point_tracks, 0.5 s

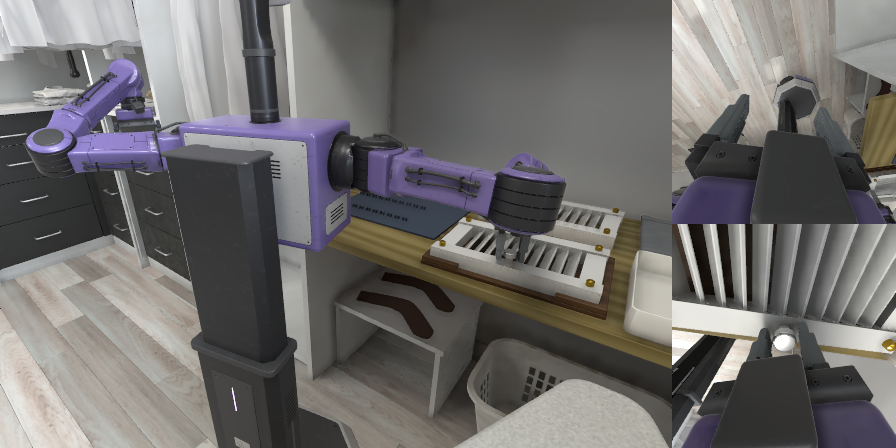R 433 77 926, 2 92 40, 95 10 -28, 40. L -591 -227 1141, 2 92 40, 90 -19 38, 94. Base. Camera 528, -2 -92 -40
0: (517.2, 209.0, 0.878)
1: (495.9, 252.4, 0.934)
2: (522.2, 255.4, 0.917)
10: (132.9, 108.2, 1.093)
11: (162.3, 146.8, 1.162)
12: (121.3, 150.9, 1.119)
base: (0.000, 0.000, 0.000)

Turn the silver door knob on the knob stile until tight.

0: (516.7, 209.0, 0.878)
1: (505.4, 258.8, 0.904)
2: (511.5, 249.3, 0.948)
10: (132.8, 108.2, 1.093)
11: (162.3, 146.8, 1.162)
12: (121.3, 151.0, 1.119)
